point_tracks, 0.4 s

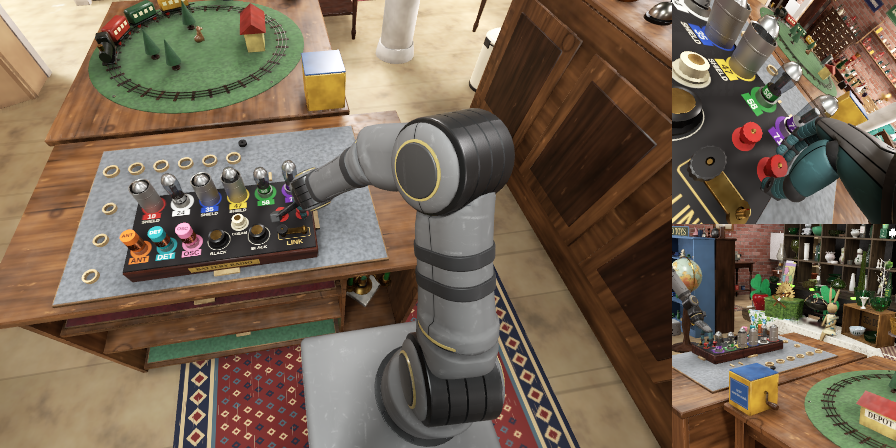R -85 -38 796, 1 55 83, -31 -79 53, 32, tips 13 17 104, 18 61 105, 3 61 105. Base. Head -9 56. Camera 725, 0 -56 -83
0: (294.7, 173.8, 0.697)
1: (303.0, 215.7, 0.783)
2: (297.5, 199.4, 0.810)
3: (0.013, 0.017, 0.104)
4: (0.018, 0.061, 0.105)
5: (0.003, 0.061, 0.105)
base: (0.000, 0.000, 0.000)
head: (-0.150, 0.980)

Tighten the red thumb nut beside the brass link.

0: (294.7, 173.2, 0.695)
1: (307.0, 213.0, 0.785)
2: (292.8, 201.0, 0.805)
